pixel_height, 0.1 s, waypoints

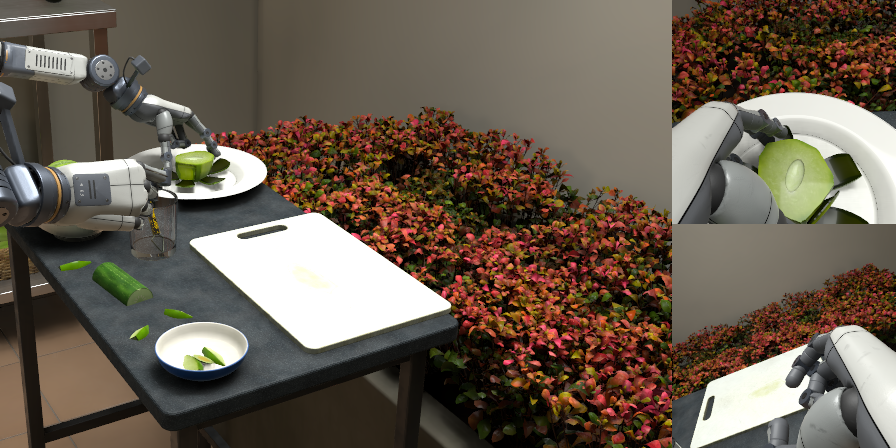R -223 469 1087, 3 49 87, 99 -15 5, 16, tips 17 25 106, 17 69 107, 6 43 74, -10 41 67, -21 39 59. L -236 677 1721, 42 83 -37, -67 0 -74, 94, tips 15 7 124, 23 -101 125, 6 -101 125, -10 -41 65, -22 -39 59. Camera 722, 2 42 91, 100 -5 0

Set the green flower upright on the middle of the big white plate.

R127188253500500500501t500499500i500500500m500500500r500500500l501500500 L181132090500499500499t500501500i500501500m500499500r500500500l501500499
